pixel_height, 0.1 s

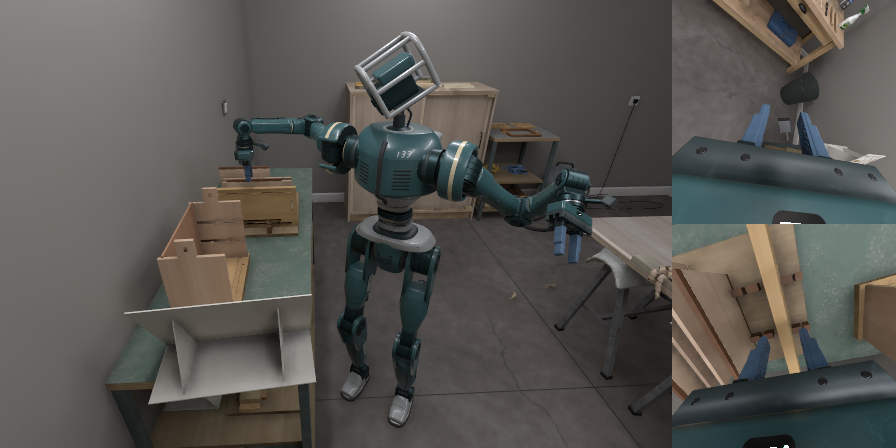R -363 579 1441, 2 100 -1, 7 -1 -100, 42. L 559 498 739, -30 60 -74, -86 -51 -7, 40. Base. Camera 840, 0 49 87, 100 0 0

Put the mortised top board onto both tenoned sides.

R247177256501499500500 L565254342500500500500 B500500500
